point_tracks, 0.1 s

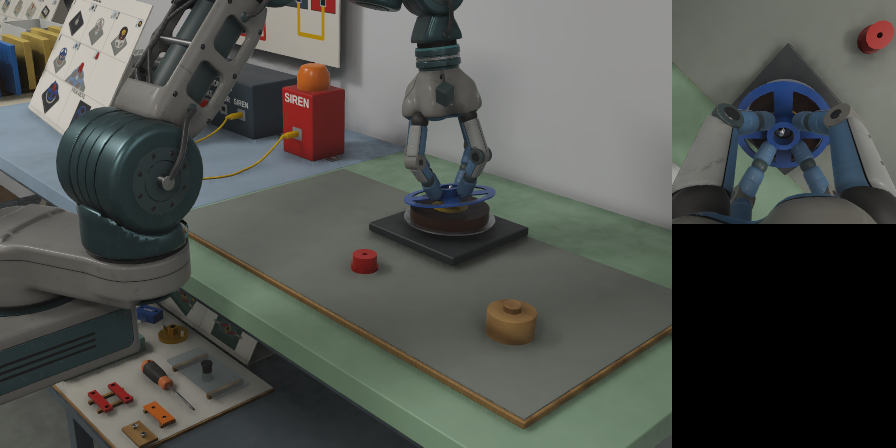R 155 -56 1115, 11 96 25, -66 -12 75, 35, tips 0 -28 157, 27 0 157, 0 27 158, -27 0 157. Base. Camera 1308, 0 -92 -38
0: (440.1, 96.1, 1.085)
1: (462.5, 184.3, 1.095)
2: (432.2, 181.1, 1.136)
3: (0.000, -0.028, 0.157)
4: (0.027, 0.000, 0.157)
5: (0.000, 0.027, 0.158)
6: (-0.027, 0.000, 0.157)
base: (0.000, 0.000, 0.000)

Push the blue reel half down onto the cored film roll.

0: (449.0, 91.8, 1.073)
1: (460.6, 181.1, 1.096)
2: (438.2, 176.0, 1.126)
3: (0.000, -0.015, 0.152)
4: (0.009, 0.000, 0.150)
5: (0.000, 0.006, 0.149)
6: (-0.007, 0.000, 0.148)
